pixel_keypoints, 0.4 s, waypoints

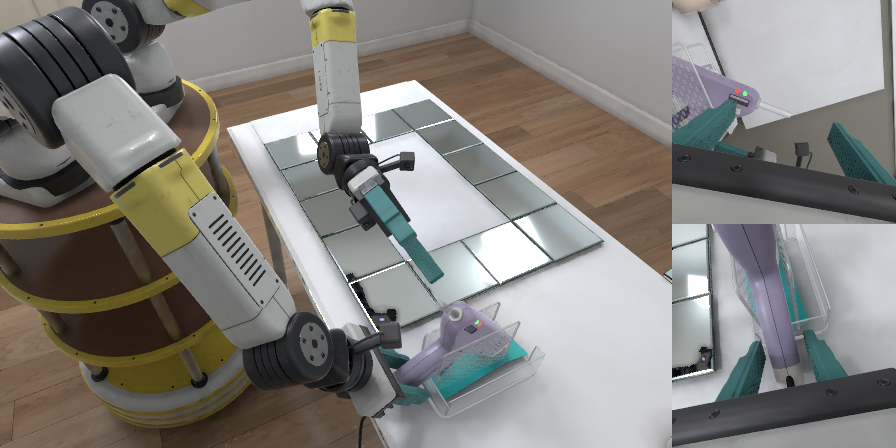R 110 231 666, 62 36 70, 39 64 -67, 48. L 114 42 613, 39 63 -67, -46 -49 -74, 110. Camera 676, -3 -71 -70

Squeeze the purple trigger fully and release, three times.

R526714499563707493582754505 L542466500
